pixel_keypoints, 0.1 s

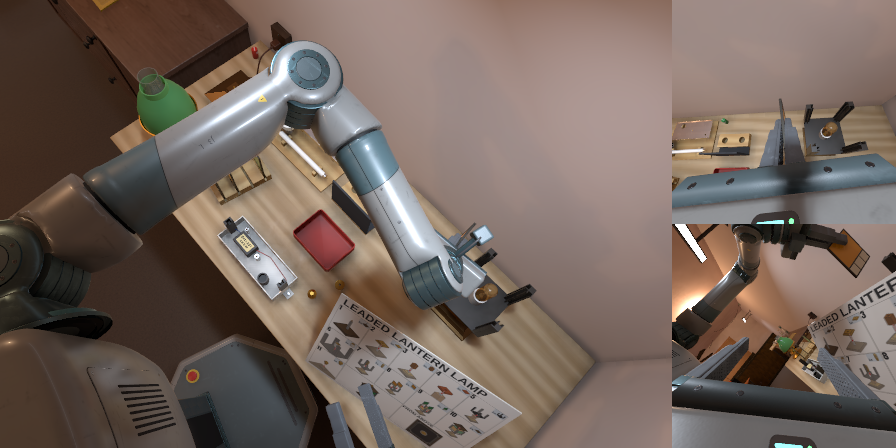R 28 323 771, -34 -90 27, 44 11 89, 128. L 245 37 840, 41 -17 90, 73 65 -21, 4. Base. Camera 1927, 3 -35 -94

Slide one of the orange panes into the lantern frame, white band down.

R538859500496778500529746500 L626560484641545485635535484 B500500500
